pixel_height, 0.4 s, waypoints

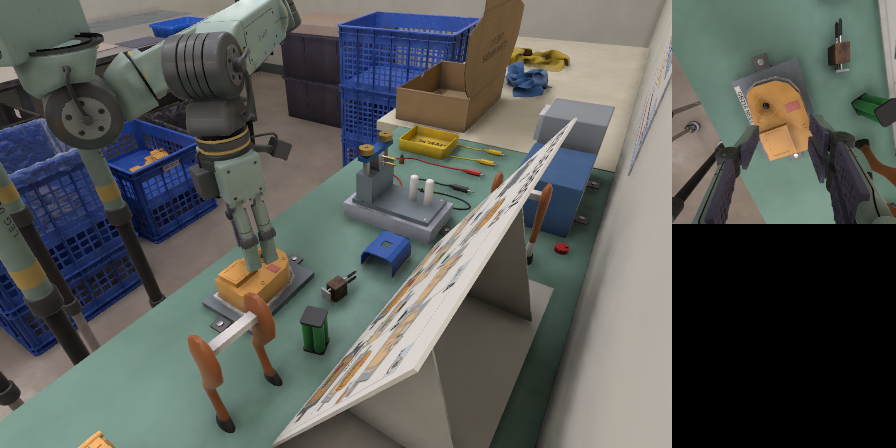R -135 365 462, 5 100 -2, 58 -4 -81, 54. Base. Camera 461, -2 58 81, 100 3 0

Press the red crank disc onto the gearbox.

R252220132503555491480 B500500500
